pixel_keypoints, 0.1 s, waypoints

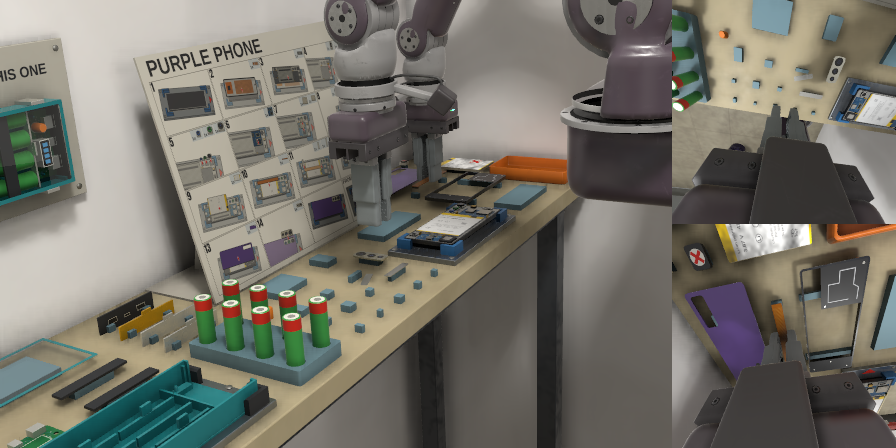R 155 -85 1403, 9 95 31, 83 10 -55, 11. L 44 -14 977, 7 95 31, 55 -30 78, 12. Base. Camera 394, -7 -95 -31

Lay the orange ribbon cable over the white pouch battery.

R588303494584410494599411496 L530328499544475500530487500 B500500500
